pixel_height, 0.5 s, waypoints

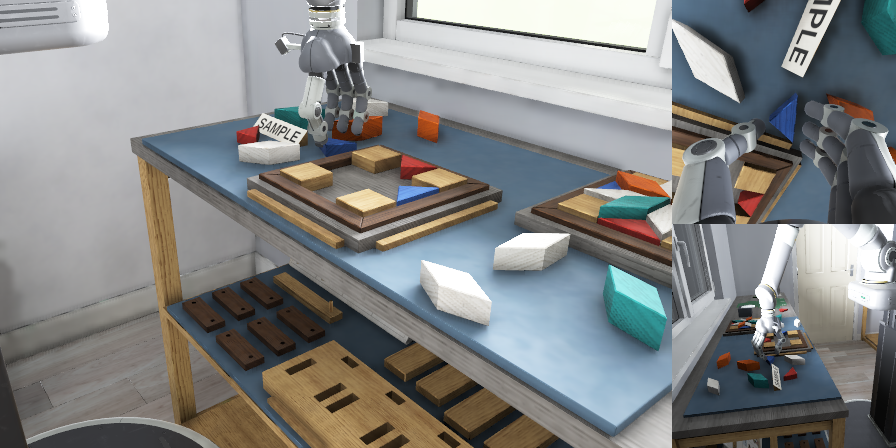R -8 312 1086, 4 100 6, 51 -7 85, 50, tips 0 -38 176, 30 36 178, 0 36 178, -30 36 178. Base. Camera 375, 0 42 91, 100 0 0

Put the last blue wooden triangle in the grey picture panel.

R331137042500500500501t500500500i500500500m500499500 B500500500
